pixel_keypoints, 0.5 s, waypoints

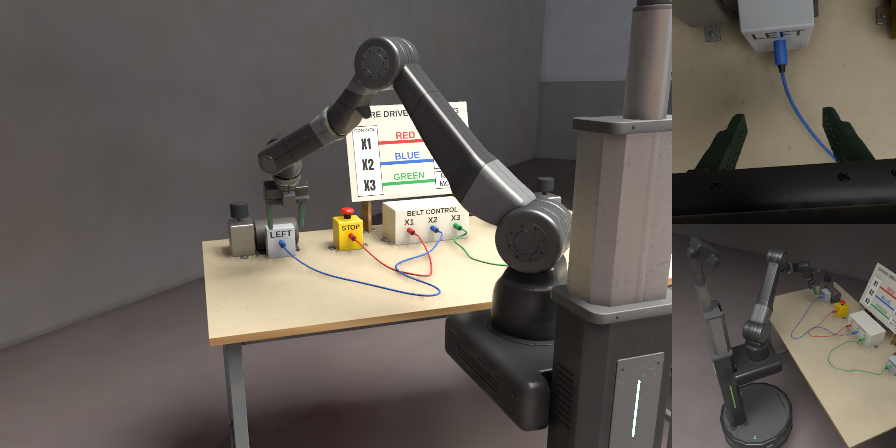R -133 -3 1520, -6 82 57, 97 -9 23, 70. Base. Camera 509, -3 -97 -26

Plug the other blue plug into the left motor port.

R452427463426491461476485467 B500500500
